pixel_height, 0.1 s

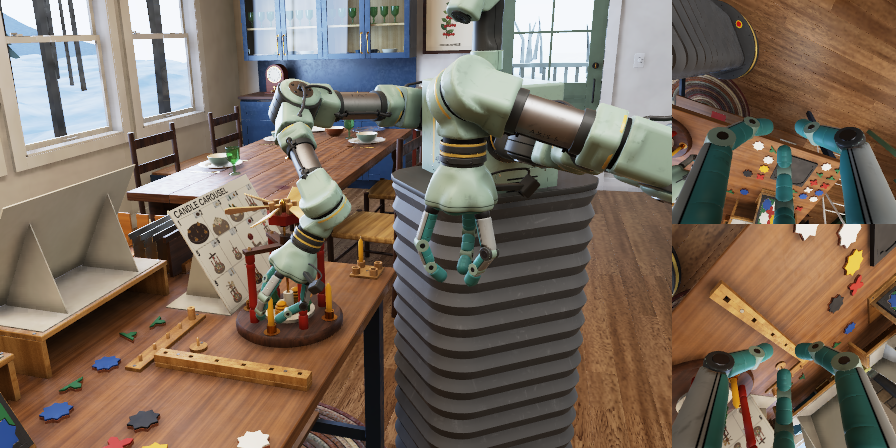R -144 506 1067, -49 87 -2, -87 -49 -1, 30, tips 0 -23 147, 20 12 147, -20 11 147. L 157 314 773, -1 100 0, 55 1 -83, 30, tips 0 23 147, 20 -11 146, -20 -11 147. Base. Camera 672, -1 30 95, 100 3 0

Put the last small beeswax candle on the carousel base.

R271308168500500500499i500500500m500500500 L461267360500500500501t500501500i501499501m500500500 B500500500
